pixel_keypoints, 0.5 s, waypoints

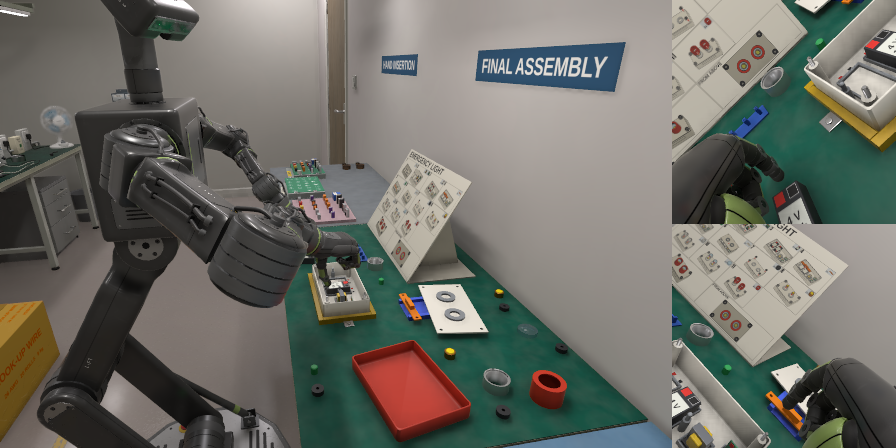R 14 107 919, 19 79 58, 81 -46 36, 44, tips 15 6 124, 15 87 125, 6 44 74, -10 40 66, -21 39 59. L -95 86 1233, 0 93 37, -100 1 -2, 50, tips 15 -2 124, 16 -91 125, 6 -44 74, -10 -40 66, -22 -39 60. Base. Camera 564, -1 -93 -37

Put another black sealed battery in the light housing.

R495507500493582499518558501t500499500i500500500m500500500r500500500l500500499 L466490503458546503478546503t500500500i500500500m500500500r500500500l500500500 B500500500
